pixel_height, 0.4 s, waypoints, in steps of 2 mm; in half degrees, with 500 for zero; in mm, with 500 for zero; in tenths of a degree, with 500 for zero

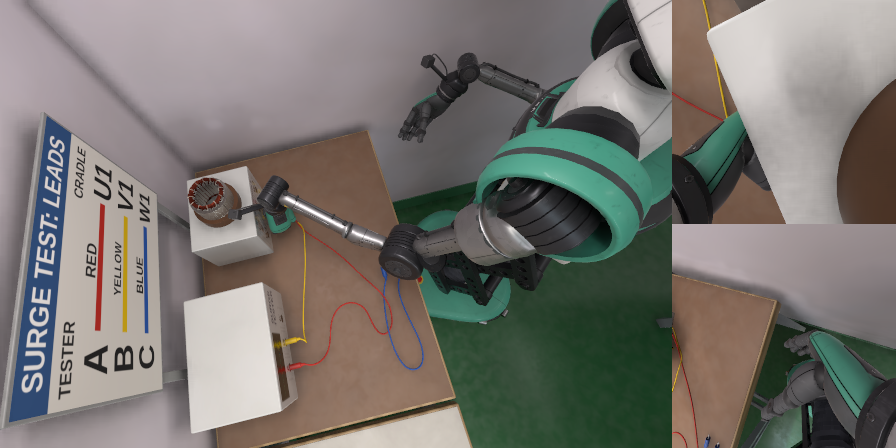R 151 807 570, -42 51 -76, -30 71 64, 96, tips 15 -12 123, 21 106 124, 4 106 125, -13 107 122, -28 104 102. L -274 869 364, -43 70 57, -25 -69 67, 0, tips 15 -35 106, 19 -56 108, 6 -45 63, -10 -43 56, -22 -41 51. Base. Camera 1751, -8 93 35, 100 9 0

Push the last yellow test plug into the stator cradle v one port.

R409136471500500500500 L269213441500500500500t506478485i505521485m500500500r501500500l501501501 B500500500
